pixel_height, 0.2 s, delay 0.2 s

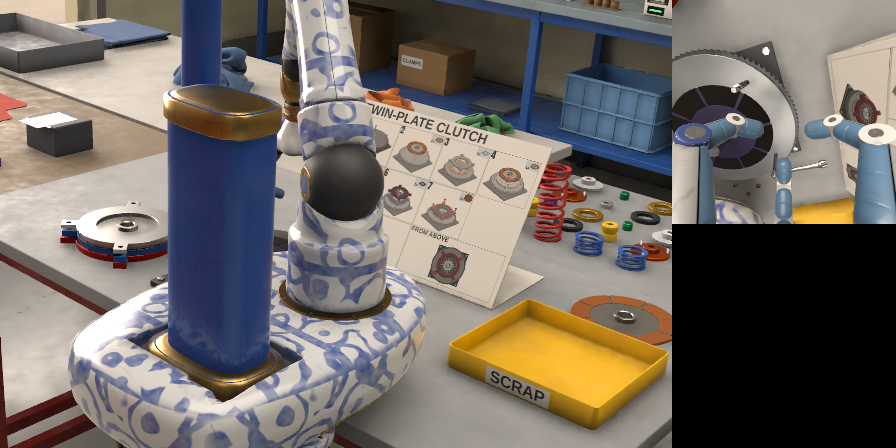R -30 683 1814, 1 100 0, 100 -1 6, 49, tips 0 -33 134, 28 17 133, -28 16 134. Base. Camera 822, 2 37 93, 100 -6 0

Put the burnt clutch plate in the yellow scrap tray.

R267208144499500501501t500500500i500500500m500500500 B500500500
